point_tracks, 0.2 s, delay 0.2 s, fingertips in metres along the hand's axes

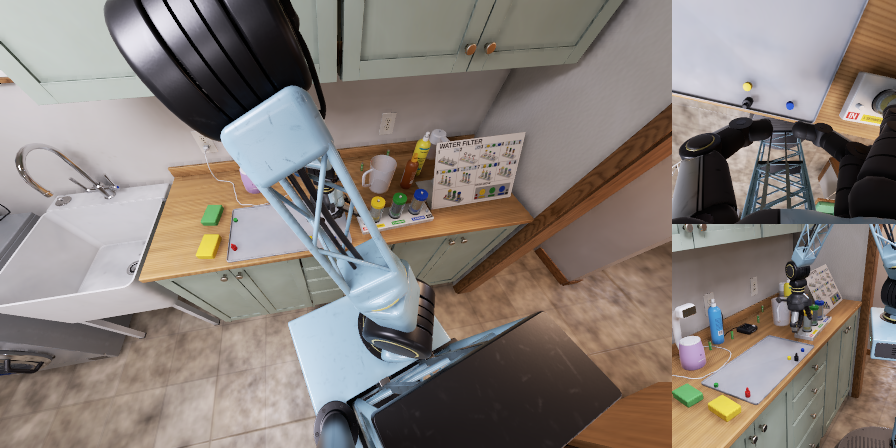R -30 -16 876, 2 58 81, 93 -31 20, 23, tips 0 -26 158, 30 124 157, 0 20 160, -30 124 157. Camera 1733, 0 -58 -81
0: (325.7, 198.4, 0.778)
1: (322.0, 220.6, 0.871)
2: (332.4, 217.3, 0.880)
3 thumb: (0.000, -0.026, 0.158)
4 index: (0.030, 0.124, 0.157)
5 middle: (0.000, 0.020, 0.160)
6 ring: (-0.030, 0.124, 0.157)

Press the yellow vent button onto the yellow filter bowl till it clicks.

0: (310.6, 208.4, 0.812)
1: (309.0, 229.5, 0.904)
2: (317.8, 224.8, 0.917)
3 thumb: (0.000, -0.023, 0.158)
4 index: (0.030, 0.125, 0.157)
5 middle: (0.000, 0.021, 0.160)
6 ring: (-0.030, 0.125, 0.157)
